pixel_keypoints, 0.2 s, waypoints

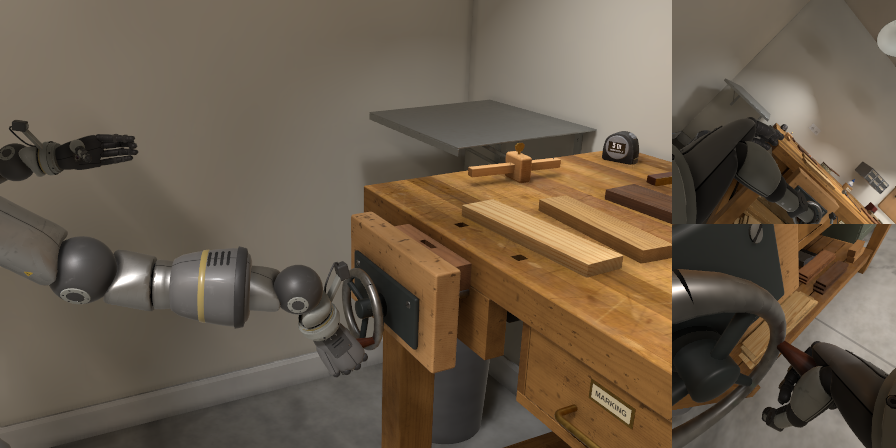R 25 223 1188, 5 37 93, 64 70 -32, 1, tips 13 10 104, 20 18 72, 5 30 56, -8 32 49, -17 29 48. L -426 -140 1338, 79 17 -59, -60 40 -69, 81, tips 13 10 103, 18 -89 104, 3 -89 105, -11 -90 102, -24 -88 86. Camera 1335, -1 -94 -35

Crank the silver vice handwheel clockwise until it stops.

R495671556496689550502700552t500501500i500500500m500500500r500500500l499502498 L238377500252400500296374500
